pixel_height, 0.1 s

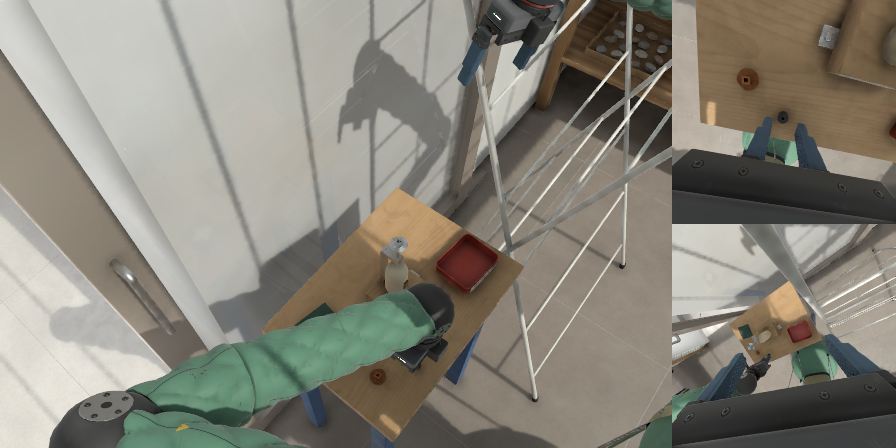R 212 642 694, -26 97 -3, 83 24 51, 110. L 92 1049 372, 0 100 0, 64 0 77, 32. Camera 1100, -5 84 54, 100 6 0

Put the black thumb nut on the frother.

R493067458500500500500 L417356049500498500500
